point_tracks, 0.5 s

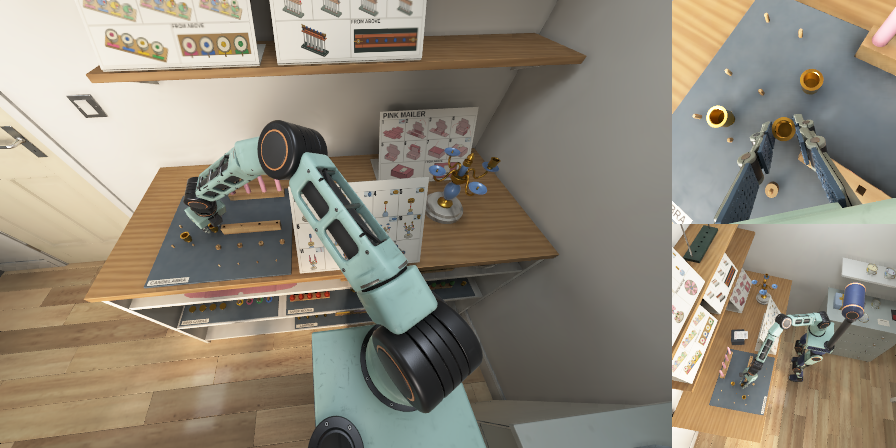R -461 5 835, -37 30 88, 61 -63 48, 29. Base. Head -7 53. Camera 716, 0 -60 -80
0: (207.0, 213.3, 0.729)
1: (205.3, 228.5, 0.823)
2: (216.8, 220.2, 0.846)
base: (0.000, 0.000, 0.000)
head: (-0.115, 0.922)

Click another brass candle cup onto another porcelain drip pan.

0: (203.7, 195.7, 0.678)
1: (204.3, 212.3, 0.776)
2: (214.4, 206.0, 0.793)
